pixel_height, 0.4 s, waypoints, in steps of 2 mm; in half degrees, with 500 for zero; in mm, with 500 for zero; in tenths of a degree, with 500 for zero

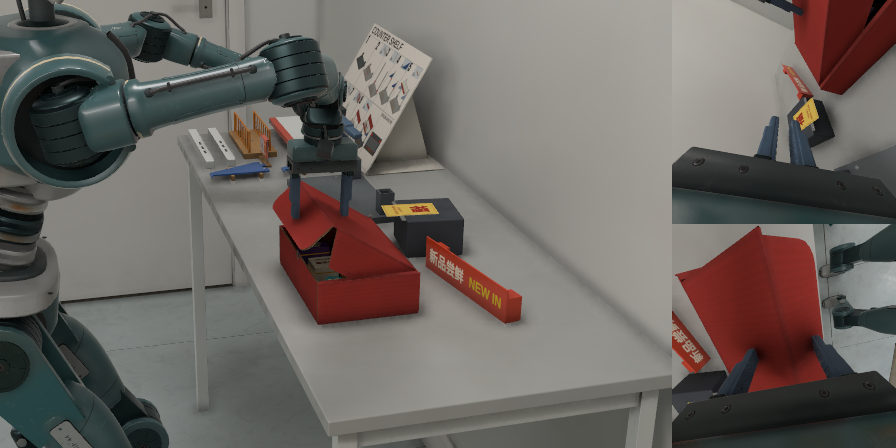R -21 662 1790, -4 100 -1, -96 -4 -27, 75. L 38 622 2073, 61 33 -72, -27 94 21, 16. Base. Camera 1594, 0 36 93, 100 -1 0

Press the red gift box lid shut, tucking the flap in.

R320209466500500500499 L387152482494471548500
